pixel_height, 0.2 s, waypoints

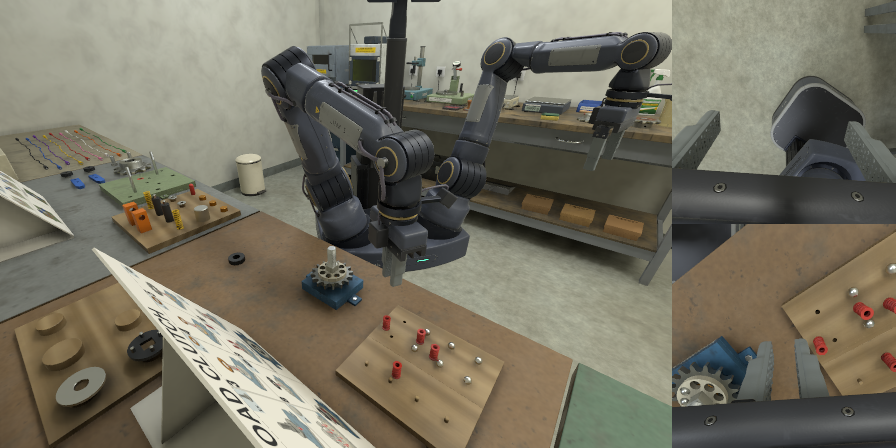R 98 367 458, 0 100 1, 35 1 -94, 18. L 620 243 724, 0 100 0, -79 0 -61, 110. Base. Camera 464, -1 49 87, 100 1 0

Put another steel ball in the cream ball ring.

R415293082499516500500 L599158221 B500500500
